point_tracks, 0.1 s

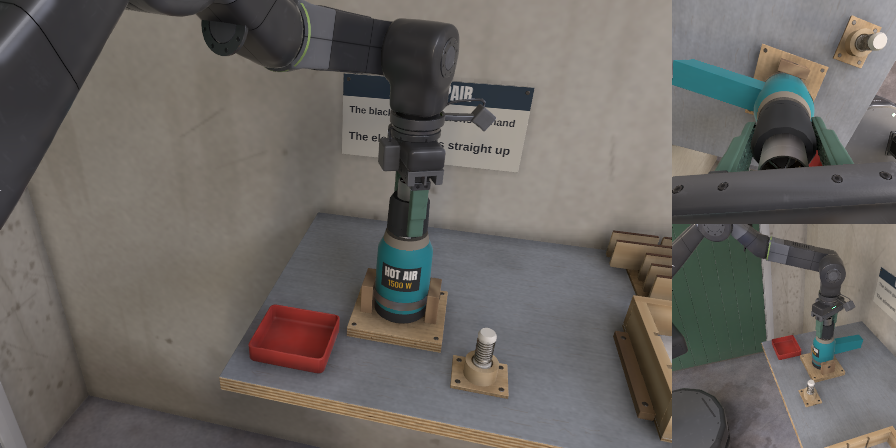R 102 -11 756, -2 87 49, 16 49 -86, 57. Camera 539, 1 -87 -49
0: (414.6, 134.3, 0.697)
1: (399.8, 202.7, 0.789)
2: (415.0, 228.7, 0.723)

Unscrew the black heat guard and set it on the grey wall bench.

0: (415.5, 131.9, 0.696)
1: (400.1, 202.6, 0.782)
2: (416.1, 224.3, 0.726)
